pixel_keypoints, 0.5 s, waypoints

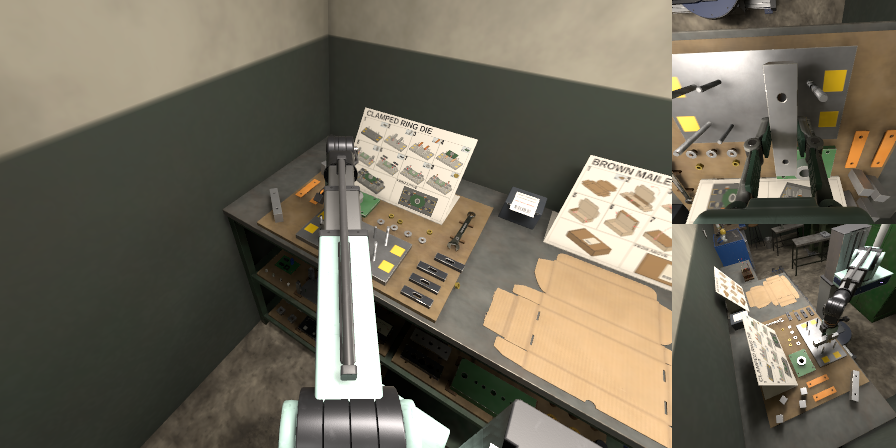R 10 -34 999, 0 72 69, -82 -40 41, 30. Base. Camera 792, 0 -72 -70

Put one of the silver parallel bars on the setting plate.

R503439503508488505497481501
